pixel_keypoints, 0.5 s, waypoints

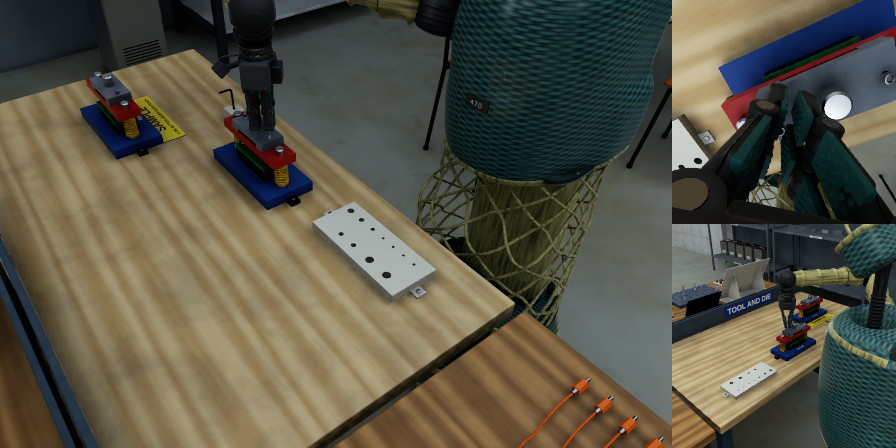R -154 -215 1203, -1 74 67, 5 -67 74, 8. Base. Camera 1632, 1 -74 -67

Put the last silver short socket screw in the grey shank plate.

R421268503425352505427344500 B500500500
